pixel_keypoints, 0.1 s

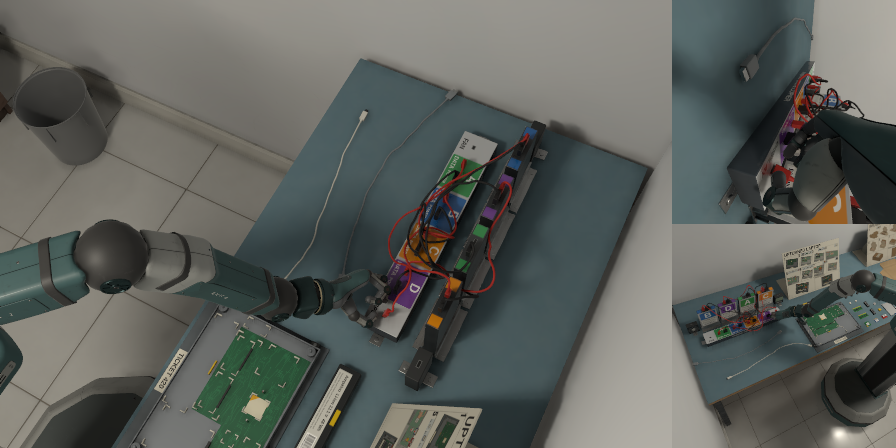R 91 166 1464, 70 60 38, 51 -80 33, 11, tips 17 28 107, 17 66 107, 6 43 74. Base. Camera 1431, -7 -44 -89

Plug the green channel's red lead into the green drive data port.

R496577499534643498544619500t500500500i500500500m500500500 B500500500
